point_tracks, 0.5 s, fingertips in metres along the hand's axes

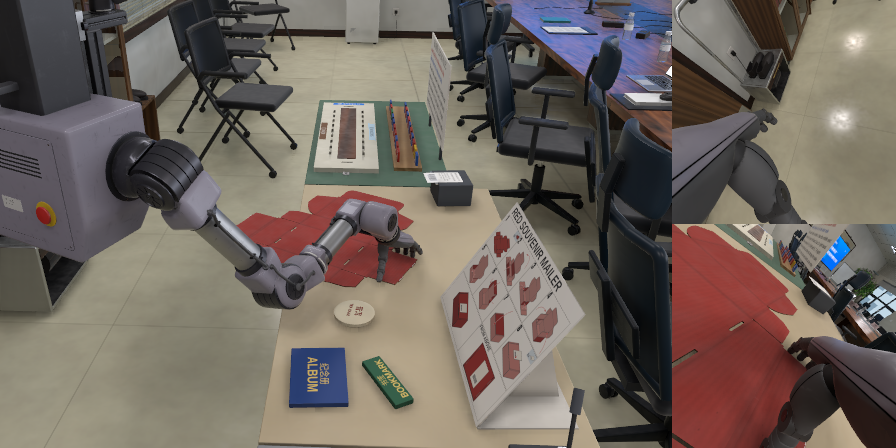R 147 115 1656, 4 89 46, 47 -42 78, 96, tips 15 -31 112, 28 124 113, 5 125 113, -17 119 114, -42 113 95. L -750 -162 1952, 35 91 21, 66 -8 -74, 96, tips 15 38 107, 29 -132 105, 5 -133 106, -19 -133 102, -45 -124 83. Base. Camera 1664, 1 -88 -47
0: (390.3, 226.2, 1.601)
1: (381.3, 276.9, 1.611)
2: (398.6, 256.1, 1.701)
3 thumb: (0.015, -0.031, 0.112)
4 index: (0.028, 0.124, 0.113)
5 middle: (0.005, 0.125, 0.113)
6 ring: (-0.017, 0.119, 0.114)
7 little: (-0.042, 0.113, 0.095)
10: (79.0, 135.2, 1.927)
11: (102.8, 168.6, 1.909)
12: (88.8, 174.0, 1.995)
13 thumb: (0.015, 0.038, 0.107)
14 index: (0.029, -0.132, 0.105)
15 middle: (0.005, -0.133, 0.106)
16 ring: (-0.019, -0.133, 0.102)
17 little: (-0.045, -0.124, 0.083)
base: (0.000, 0.000, 0.000)

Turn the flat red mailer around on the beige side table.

0: (395.7, 221.1, 1.635)
1: (390.8, 271.4, 1.641)
2: (399.4, 250.0, 1.739)
3 thumb: (0.014, -0.025, 0.115)
4 index: (0.028, 0.118, 0.115)
5 middle: (0.005, 0.124, 0.113)
6 ring: (-0.018, 0.118, 0.114)
10: (78.7, 135.2, 1.927)
11: (102.5, 168.6, 1.909)
12: (88.5, 174.0, 1.995)
13 thumb: (0.015, 0.038, 0.106)
14 index: (0.029, -0.133, 0.105)
16 ring: (-0.019, -0.133, 0.101)
17 little: (-0.045, -0.125, 0.082)
